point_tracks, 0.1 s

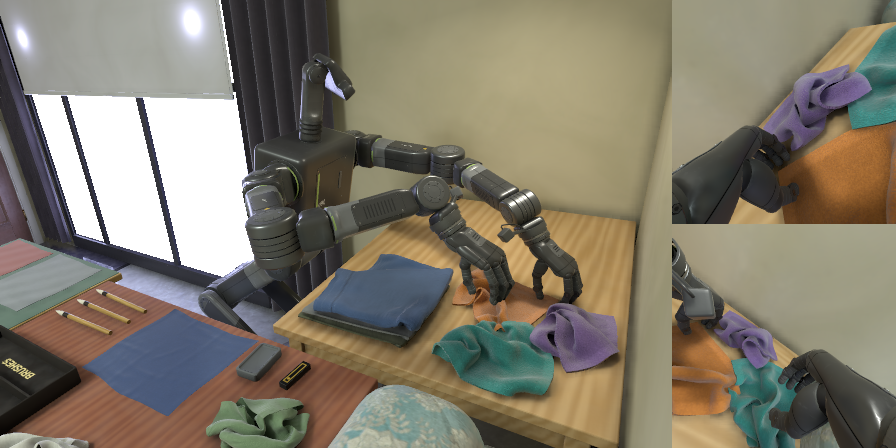R 296 132 918, 13 93 36, 82 11 -57, 35, tips 15 22 124, 21 72 125, 4 72 125, -13 73 122, -28 75 110. L 499 172 1070, 5 91 41, -70 -26 66, 33, tips 15 -23 125, 21 -70 125, 4 -71 125, -13 -71 122, -27 -73 110. Base. Camera 1413, -7 -92 -40
0: (483.2, 234.3, 0.875)
1: (470.4, 287.1, 0.934)
2: (498.1, 292.3, 0.902)
3: (0.015, 0.022, 0.124)
4: (0.021, 0.072, 0.125)
5: (0.004, 0.072, 0.125)
6: (-0.013, 0.073, 0.122)
7: (-0.028, 0.075, 0.110)
10: (557.8, 251.4, 1.021)
11: (538.9, 293.0, 1.088)
12: (561.9, 301.3, 1.053)
13: (0.015, -0.023, 0.125)
14: (0.021, -0.070, 0.125)
15: (0.004, -0.071, 0.125)
16: (-0.013, -0.071, 0.122)
17: (-0.027, -0.073, 0.110)
base: (0.000, 0.000, 0.000)

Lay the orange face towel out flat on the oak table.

0: (483.1, 234.3, 0.875)
1: (470.3, 287.1, 0.934)
2: (498.1, 292.3, 0.902)
10: (557.4, 252.7, 1.022)
11: (538.7, 294.2, 1.089)
12: (561.4, 302.5, 1.054)
14: (0.021, -0.070, 0.126)
16: (-0.013, -0.071, 0.121)
